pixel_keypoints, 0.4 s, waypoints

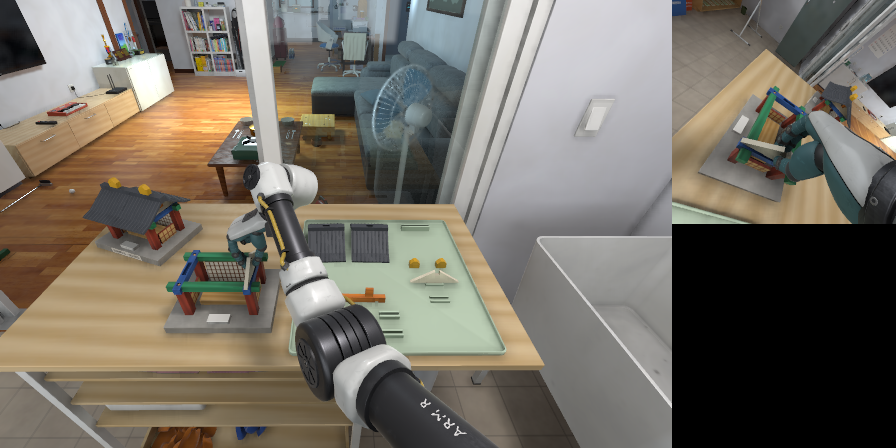R -193 82 701, -5 79 61, -100 -8 3, 5, tips 15 36 124, 25 55 126, 6 57 125, -10 43 56, -22 41 51. Base. Camera 630, 1 -80 -60

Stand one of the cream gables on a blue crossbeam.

R405476479421544481404541481t500494500i500508500m500507500r500497504l500497504 B500500500
